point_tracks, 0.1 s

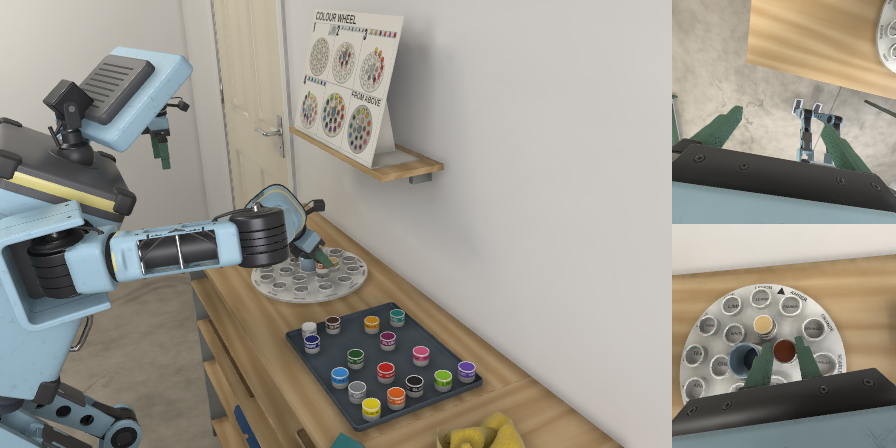R -34 90 1483, 50 59 63, 61 28 -74, 31. L -477 -177 1639, 4 92 39, 44 33 -83, 110. Base. Camera 717, -4 -92 -39
0: (294.7, 231.3, 1.406)
1: (315.2, 256.2, 1.501)
2: (327.3, 262.9, 1.464)
10: (153.9, 114.6, 1.592)
11: (165.5, 164.1, 1.584)
12: (156.2, 152.5, 1.693)
base: (0.000, 0.000, 0.000)

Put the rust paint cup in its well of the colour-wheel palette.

0: (295.1, 233.4, 1.408)
1: (319.1, 260.1, 1.491)
2: (323.9, 262.7, 1.476)
